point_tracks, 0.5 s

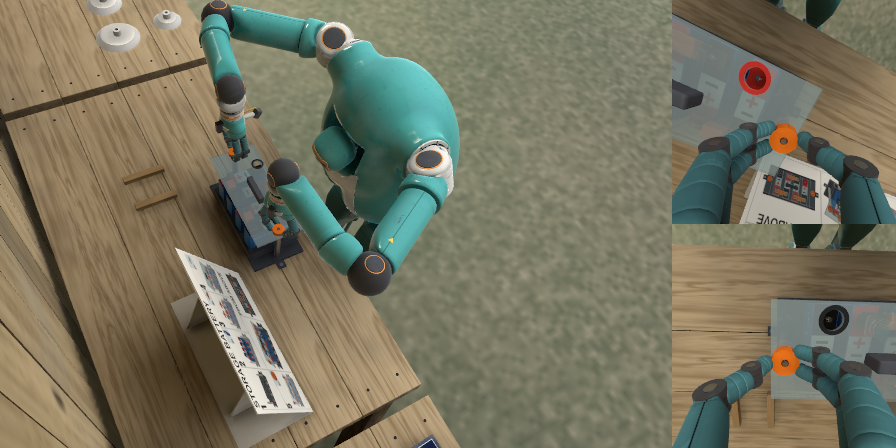R -280 -204 1672, -10 52 85, 55 74 -39, 22, tips 0 -20 145, 12 19 146, -12 19 146. L -146 11 1559, -12 52 84, 77 58 -25, 23, tips 0 22 145, 12 -17 146, -12 -19 147. Base. Camera 1493, 11 -52 -84
0: (231.2, 119.8, 1.571)
1: (229.3, 143.6, 1.680)
2: (236.7, 154.1, 1.664)
3: (0.000, -0.020, 0.145)
4: (0.012, 0.019, 0.146)
5: (-0.012, 0.019, 0.146)
10: (280.2, 201.2, 1.458)
11: (284.3, 232.0, 1.554)
12: (271.7, 222.2, 1.565)
13: (0.000, 0.022, 0.145)
14: (0.012, -0.017, 0.146)
15: (-0.012, -0.019, 0.147)
base: (0.000, 0.000, 0.000)

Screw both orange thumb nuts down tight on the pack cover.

0: (231.3, 120.1, 1.570)
1: (223.6, 146.3, 1.673)
2: (242.7, 151.7, 1.670)
3: (0.000, -0.028, 0.145)
4: (0.012, 0.025, 0.146)
5: (-0.012, 0.027, 0.146)
10: (280.0, 201.2, 1.458)
11: (288.7, 227.5, 1.563)
12: (266.7, 226.8, 1.556)
13: (0.000, 0.028, 0.145)
14: (0.012, -0.026, 0.146)
15: (-0.012, -0.027, 0.147)
